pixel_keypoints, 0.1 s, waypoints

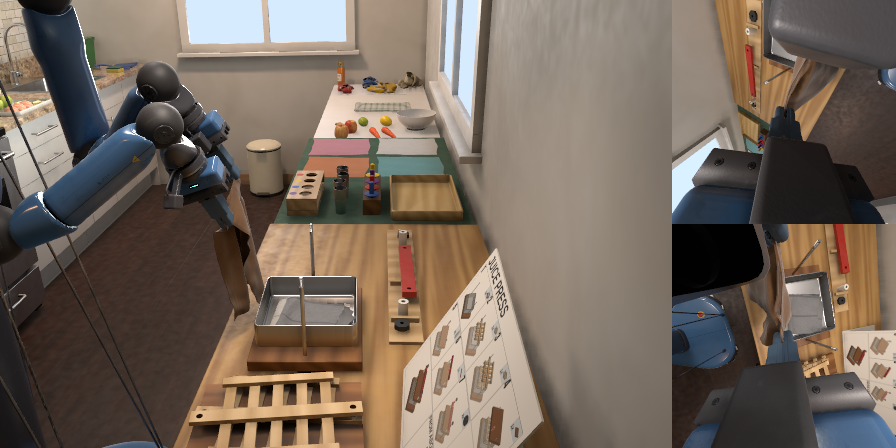R -207 -11 1121, 35 67 66, 93 -28 -22, 2. L -207 -102 1197, 51 69 51, -86 43 28, 3. Base. Camera 709, -3 -92 -40

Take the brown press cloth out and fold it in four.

R355424499384492502392488503 L356353497391424499398418501 B500499500
